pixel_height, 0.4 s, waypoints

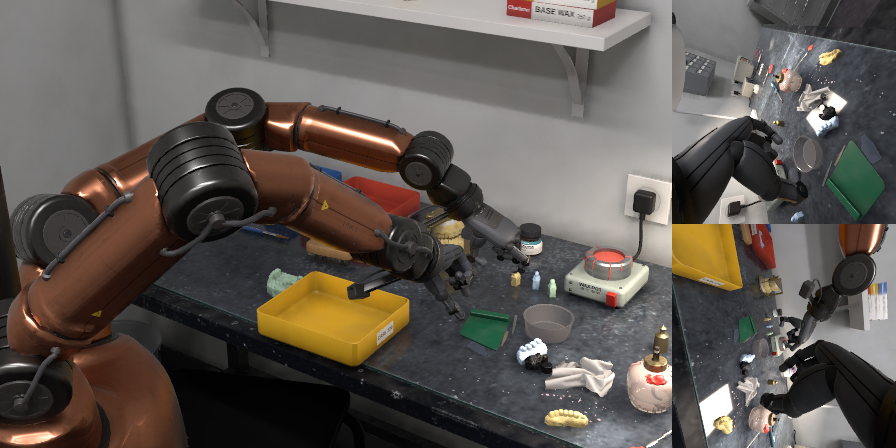R 158 700 1240, 50 87 3, 26 -18 95, 23, tips 13 15 104, 12 64 106, 5 36 62, -8 34 55. L 239 749 1425, 16 95 27, -87 1 48, 24, tips 13 -14 91, 13 -65 91, 6 -36 62, -9 -34 56. Camera 881, -1 42 91, 100 2 0

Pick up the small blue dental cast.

R453292190491458482501t500500500i500500500m499500500r500499500 L540328040505510498501t500500500i500500500m500500500r500500500
